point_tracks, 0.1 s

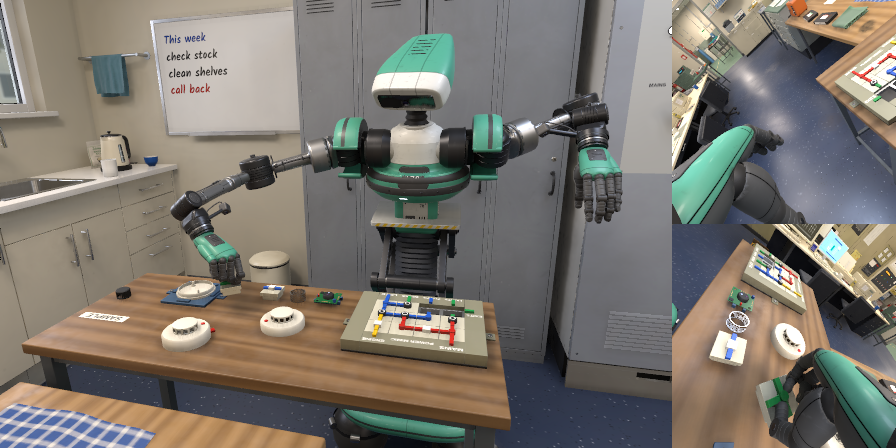R -263 151 1059, 6 97 25, 80 10 -59, 4, tips 18 32 106, 19 60 108, 6 44 66, -10 40 59, -21 40 53. L 553 -32 957, 4 96 27, 27 -27 92, 96, tips 15 12 123, 21 -106 124, 4 -106 125, -13 -107 122, -28 -104 102. Base. Camera 1287, -3 -96 -28
0: (221.8, 237.8, 1.029)
1: (224.6, 283.7, 1.066)
2: (231.2, 285.5, 1.052)
3: (0.018, 0.032, 0.106)
4: (0.019, 0.060, 0.108)
5: (0.006, 0.044, 0.066)
6: (-0.010, 0.040, 0.059)
7: (-0.021, 0.040, 0.053)
10: (590.8, 154.3, 0.925)
11: (577.8, 202.6, 1.011)
12: (591.7, 215.4, 0.904)
13: (0.015, 0.012, 0.123)
14: (0.021, -0.106, 0.124)
15: (0.004, -0.106, 0.125)
16: (-0.013, -0.107, 0.122)
17: (-0.028, -0.104, 0.102)
base: (0.000, 0.000, 0.000)

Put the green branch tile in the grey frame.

0: (236.4, 232.6, 1.019)
1: (239.4, 279.1, 1.056)
2: (244.5, 281.2, 1.041)
3: (0.018, 0.034, 0.105)
4: (0.019, 0.058, 0.106)
5: (0.006, 0.045, 0.065)
6: (-0.011, 0.042, 0.059)
7: (-0.021, 0.041, 0.053)
10: (590.7, 154.3, 0.925)
11: (577.7, 202.7, 1.011)
12: (591.7, 215.4, 0.904)
